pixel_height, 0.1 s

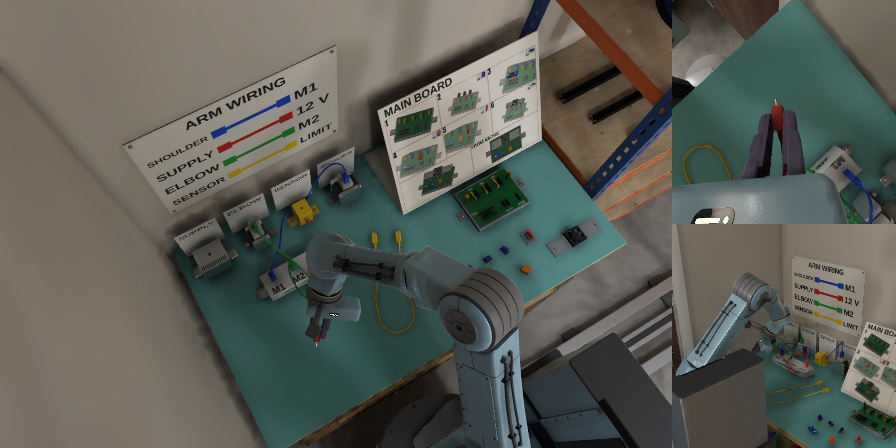R -57 1172 238, -20 80 -57, -98 -20 6, 12. Base. Camera 1306, -1 93 38, 100 1 0

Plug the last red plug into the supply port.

R297314170522496508488 B500500500
